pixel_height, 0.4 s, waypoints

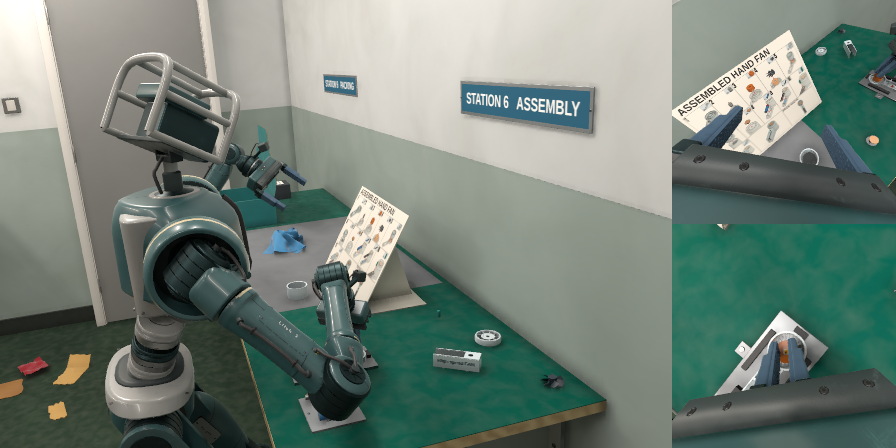R -6 639 1240, 16 91 39, 92 0 -39, 13. L -154 378 1662, 80 58 -19, -48 41 -78, 110. Base. Camera 694, -2 28 96, 100 7 0

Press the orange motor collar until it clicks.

R352342047 B500500500
